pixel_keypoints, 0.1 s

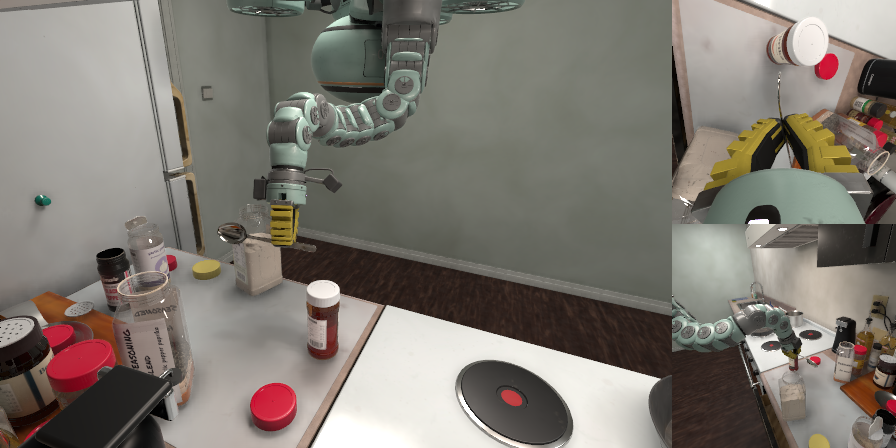R -92 28 625, -5 100 0, -6 0 -100, 1. Camera 450, 2 -92 -39

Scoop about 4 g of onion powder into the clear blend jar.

R451420518443517466440513474
